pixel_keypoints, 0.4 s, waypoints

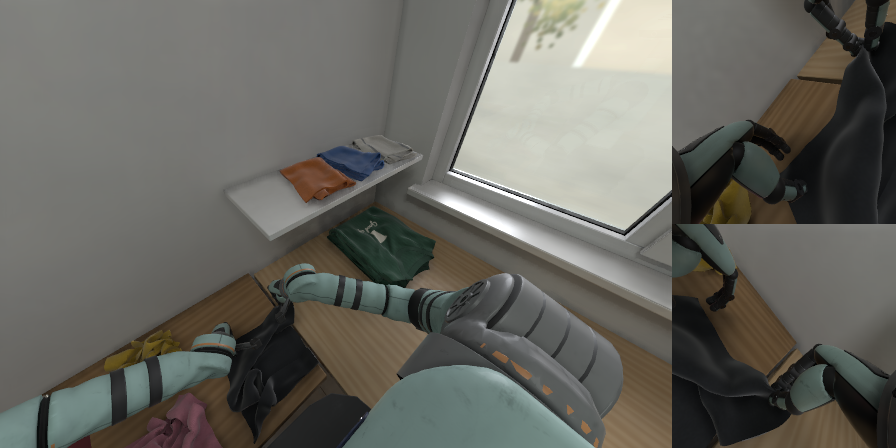R -166 235 676, -2 75 66, -78 -42 46, 0, tips 11 29 105, 16 42 105, 4 41 106. L -284 328 608, -1 75 66, 56 55 -62, 38, tips 13 -14 104, 18 -65 105, 3 -65 105. Base. Head -40 40. Camera 1532, 1 -76 -65

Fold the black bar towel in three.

R437582503t504521492i500487494m500495496 L381648496399696492392663500t500500500i500500500m500500500 B500500500 E501500
